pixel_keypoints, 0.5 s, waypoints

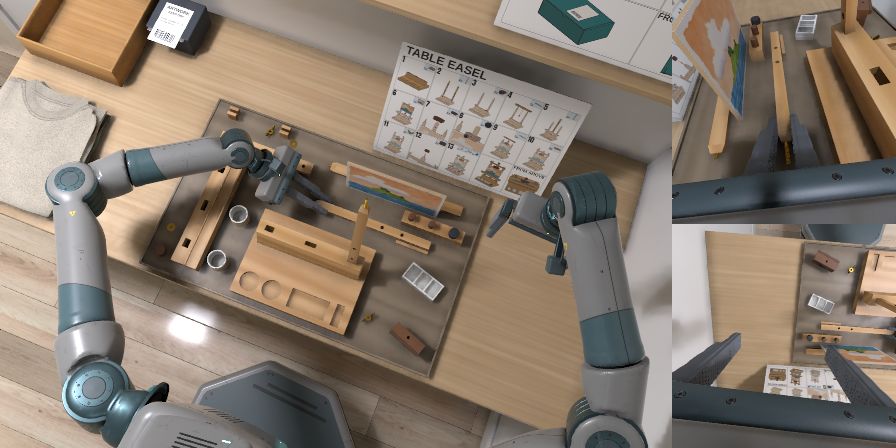R 345 39 1123, 0 28 96, -90 -41 12, 128. L -30 -46 1496, 71 45 54, -37 89 -26, 19. Camera 1455, 0 -28 -96

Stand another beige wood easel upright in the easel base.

R712503500 L455371356495422366500409360
